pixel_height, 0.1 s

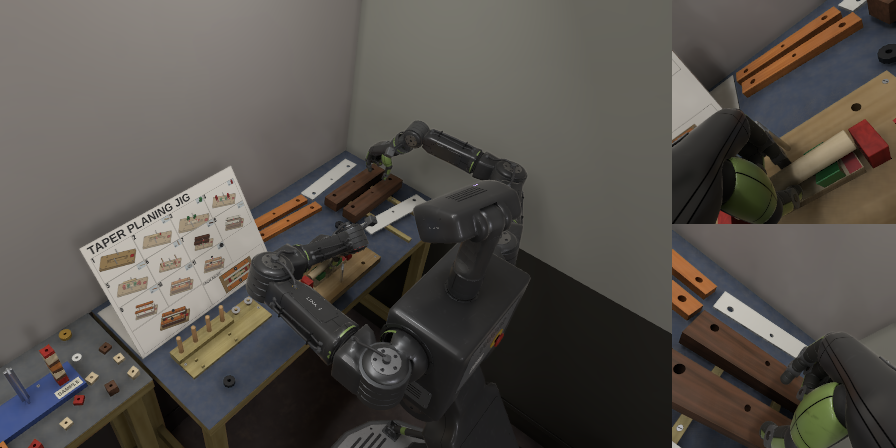R 212 1068 1390, 0 100 0, -75 -1 66, 27, tips 15 18 124, 15 76 125, 7 43 74, -10 40 66, -21 39 60. L 54 1143 1049, 6 100 6, 76 0 -65, 7, tips 15 -30 123, 16 -60 125, 7 -45 63, -10 -43 56, -22 -42 51. Base. Camera 1204, 5 68 73, 100 -7 0

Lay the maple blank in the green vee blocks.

R376172136500500500499t500499500i500500500l500500500 L325263056500501500493t502487496i502511496m500500500r500500500l501501500 B500500500
